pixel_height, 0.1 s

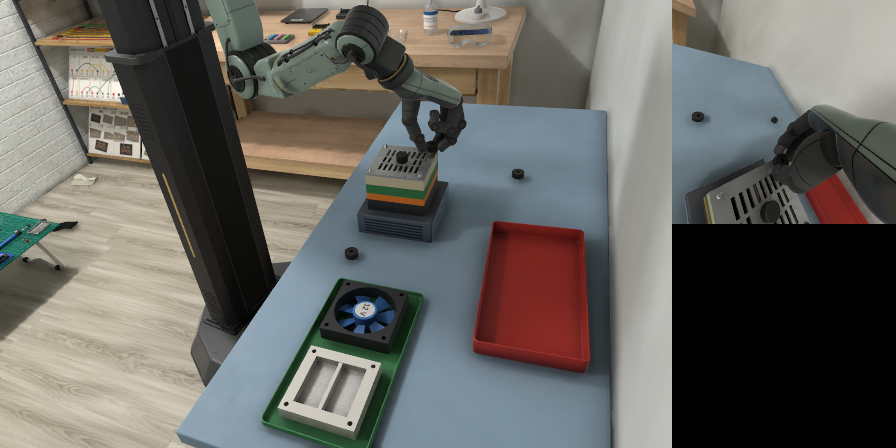R 128 473 867, 0 100 -1, 97 0 24, 15, tips 20 39 148, 31 73 150, 8 74 149, -14 50 69. Camera 623, -7 60 80, 99 12 0

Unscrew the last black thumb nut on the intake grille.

R431141152501465500486t500505498i500497499m500497499r500500500
